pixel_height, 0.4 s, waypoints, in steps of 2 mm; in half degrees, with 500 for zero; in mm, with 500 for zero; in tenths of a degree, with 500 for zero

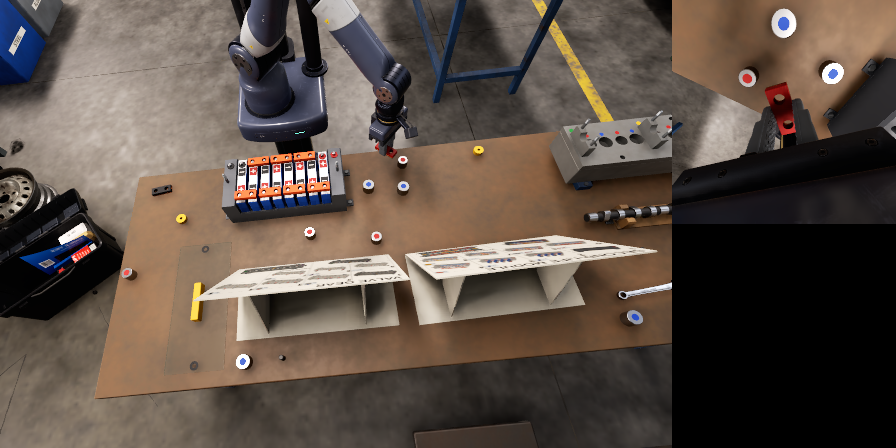R 92 786 626, 1 100 0, -62 0 -78, 23. Base. Camera 1756, -6 90 44, 100 7 0

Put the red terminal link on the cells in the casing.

R346138507499443501477
